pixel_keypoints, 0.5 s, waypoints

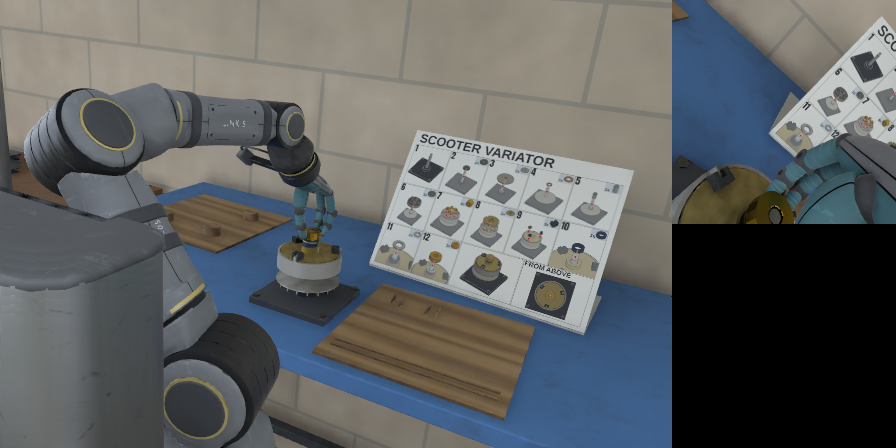R -42 10 968, -9 94 33, 65 -19 73, 26, tips 13 20 105, 20 59 105, 5 59 105. Base. Camera 456, 9 -94 -32

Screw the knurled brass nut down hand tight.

R479403499474515491475499508t500496500i500504500m500504501 B500500500
